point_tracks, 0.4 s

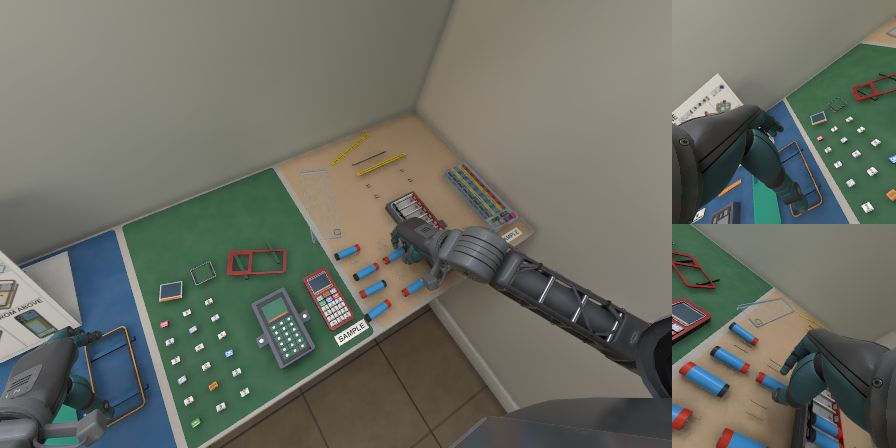R 152 64 695, -8 47 88, -49 -79 37, 14, tips 15 26 125, 15 66 126, 6 44 74, -10 40 66. L -354 222 444, -8 49 87, 51 77 -39, 96, tips 15 12 123, 21 -106 124, 4 -106 125, -13 -107 122. Base. Camera 1499, 7 -49 -87
0: (416.7, 227.3, 0.589)
1: (404.4, 256.7, 0.689)
2: (396.1, 244.8, 0.701)
3: (0.015, 0.026, 0.125)
4: (0.015, 0.066, 0.126)
5: (0.006, 0.044, 0.074)
6: (-0.010, 0.040, 0.066)
10: (31.9, 366.3, 0.340)
11: (105.2, 411.8, 0.422)
12: (89.5, 336.6, 0.467)
13: (0.015, 0.012, 0.123)
14: (0.021, -0.106, 0.124)
15: (0.004, -0.106, 0.125)
16: (-0.013, -0.107, 0.122)
base: (0.000, 0.000, 0.000)

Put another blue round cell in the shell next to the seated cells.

0: (381.6, 243.9, 0.578)
1: (373.5, 270.8, 0.678)
2: (365.7, 258.2, 0.690)
3: (0.015, 0.027, 0.124)
4: (0.015, 0.067, 0.125)
10: (31.6, 366.5, 0.340)
11: (105.0, 411.9, 0.421)
12: (89.4, 336.6, 0.467)
